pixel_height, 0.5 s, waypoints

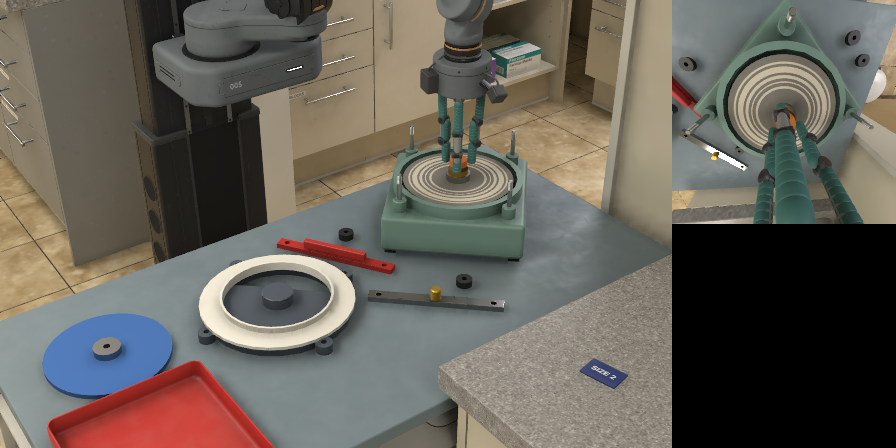R 193 858 1588, 0 100 1, 19 -1 98, 37. Base. Camera 993, -2 53 85, 100 3 0

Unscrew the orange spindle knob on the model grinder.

R458157135499536501488
